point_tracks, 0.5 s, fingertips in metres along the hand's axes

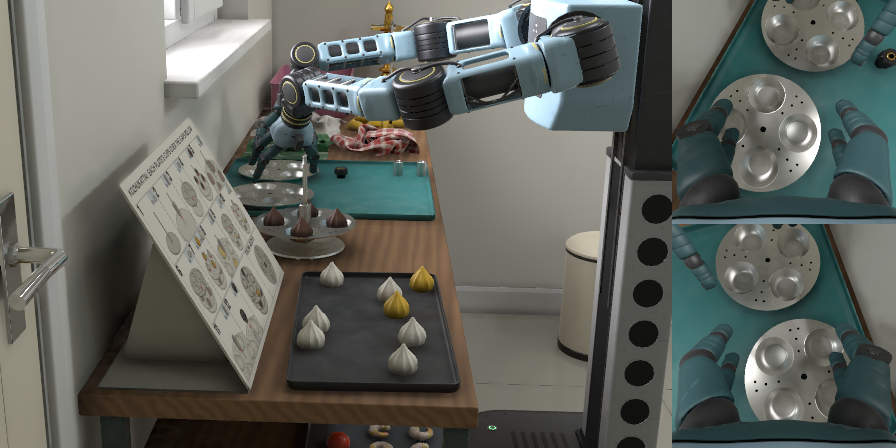R -115 -166 2155, -19 94 -27, -95 -11 29, 108, tips 18 -62 131, 19 62 131, -19 62 131, -19 -62 131. L -110 -125 2024, -22 62 75, 93 -11 36, 108, tips 19 62 131, 19 -62 131, -19 -61 131, -19 61 131. Base. Camera 564, 1 -95 -30
0: (294.4, 99.3, 2.187)
1: (310.5, 150.7, 2.136)
2: (256.9, 145.9, 2.173)
3 thumb: (0.018, -0.062, 0.131)
4 index: (0.019, 0.062, 0.131)
5 middle: (-0.019, 0.062, 0.131)
6 ring: (-0.019, -0.062, 0.131)
10: (293.0, 123.0, 1.934)
11: (311.0, 160.6, 2.047)
12: (253.2, 165.9, 2.001)
13 thumb: (0.019, 0.062, 0.131)
14 index: (0.019, -0.062, 0.131)
15 middle: (-0.019, -0.061, 0.131)
16 ring: (-0.019, 0.061, 0.131)
base: (0.000, 0.000, 0.000)

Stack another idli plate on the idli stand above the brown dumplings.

0: (294.3, 99.3, 2.188)
1: (310.6, 150.7, 2.137)
2: (256.8, 145.9, 2.174)
3 thumb: (0.018, -0.062, 0.130)
10: (293.0, 123.0, 1.935)
11: (311.1, 160.6, 2.048)
12: (253.0, 165.9, 2.003)
14 index: (0.019, -0.063, 0.131)
15 middle: (-0.019, -0.062, 0.131)
16 ring: (-0.019, 0.062, 0.131)
base: (-0.001, -0.108, 0.002)
